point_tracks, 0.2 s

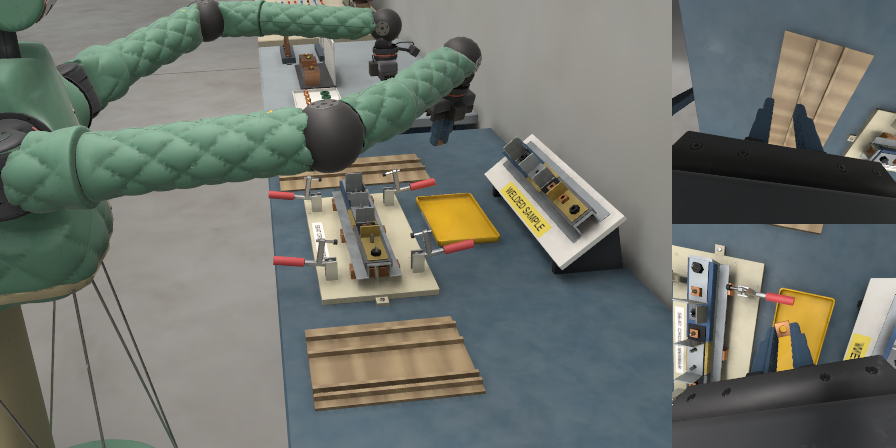R 237 -196 1685, -12 74 66, 86 -25 44, 17. L 139 -340 2040, 4 90 42, 11 42 -90, 26. Base. Camera 748, -4 -90 -43
0: (449.9, 92.7, 1.605)
1: (431.8, 139.1, 1.677)
2: (444.7, 135.9, 1.693)
10: (384.7, 57.6, 1.989)
11: (386.6, 103.1, 2.019)
12: (383.8, 98.6, 2.061)
base: (0.000, 0.000, 0.000)

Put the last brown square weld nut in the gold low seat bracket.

0: (440.0, 97.0, 1.560)
1: (425.0, 143.4, 1.636)
2: (432.7, 141.8, 1.644)
10: (384.6, 57.4, 1.989)
11: (386.6, 102.9, 2.019)
12: (383.7, 98.4, 2.060)
